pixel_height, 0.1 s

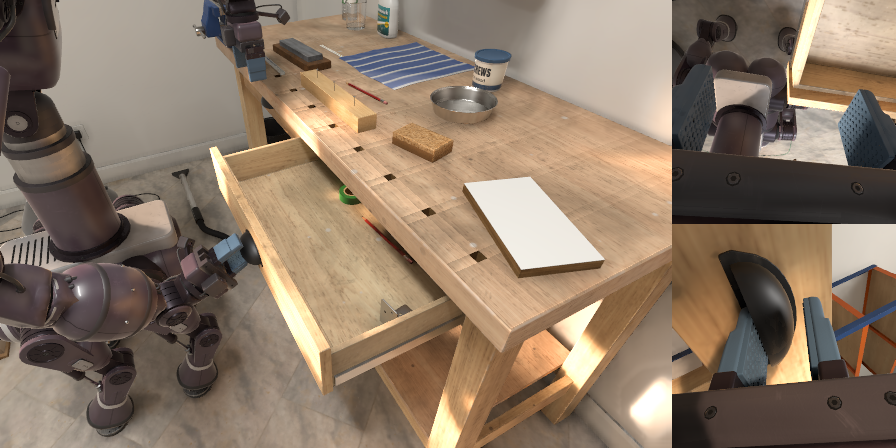R -197 540 569, 80 -44 40, -39 -90 -20, 29. L -206 326 952, 0 100 0, 45 0 -89, 94. Camera 587, -1 65 76, 100 2 0

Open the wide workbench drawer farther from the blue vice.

R209262040500500503471 L249067261500500500500
